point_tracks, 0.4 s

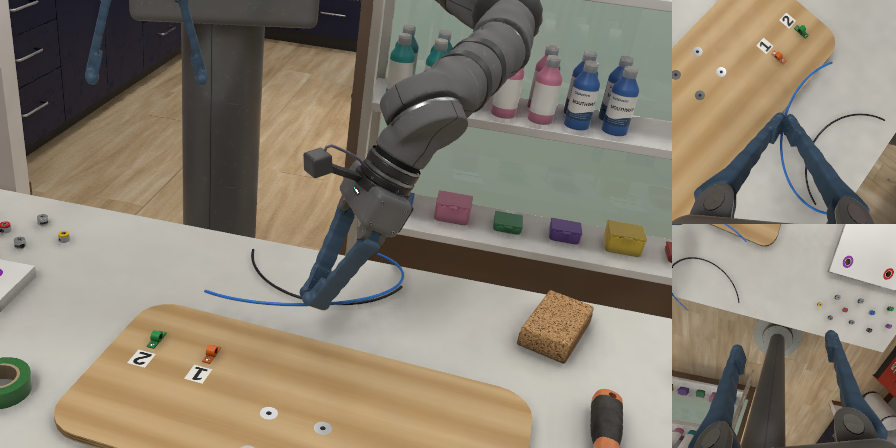R -250 -199 1021, -9 87 48, -97 3 -23, 124. L -23 85 923, -48 82 30, -26 -46 85, 0. Camera 583, 9 -87 -48
0: (143.4, -20.0, 0.963)
1: (201.5, 73.6, 1.037)
2: (89.5, 72.0, 1.004)
10: (364.8, 211.0, 0.887)
11: (313.5, 289.6, 0.932)
12: (317.6, 298.6, 0.915)

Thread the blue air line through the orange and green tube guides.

10: (379.5, 232.6, 0.894)
11: (333.0, 318.9, 0.923)
12: (342.6, 327.2, 0.909)
